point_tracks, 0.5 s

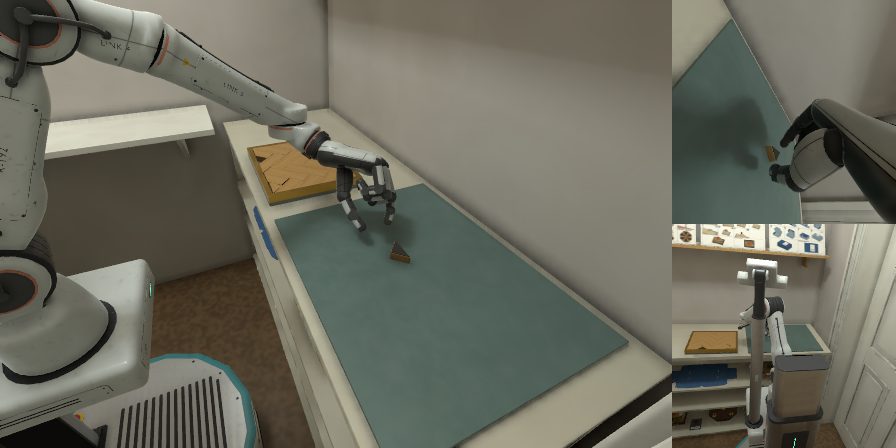R 86 -9 695, 24 97 1, 97 -24 -6, 21, tips 21 36 177, 22 96 178, 9 62 105, -14 57 94, -30 55 85. Base. Camera 1326, 0 -79 -61
0: (360.4, 166.9, 0.694)
1: (364.2, 221.1, 0.697)
2: (382.1, 216.7, 0.694)
3: (0.021, 0.036, 0.177)
4: (0.022, 0.096, 0.178)
5: (0.009, 0.062, 0.105)
6: (-0.014, 0.057, 0.094)
7: (-0.030, 0.055, 0.085)
base: (0.000, 0.000, 0.000)

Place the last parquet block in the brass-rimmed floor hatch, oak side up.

0: (368.6, 175.0, 0.691)
1: (376.2, 228.7, 0.672)
2: (393.8, 223.7, 0.678)
3: (0.021, 0.037, 0.176)
4: (0.021, 0.096, 0.177)
5: (0.009, 0.062, 0.106)
7: (-0.030, 0.055, 0.084)
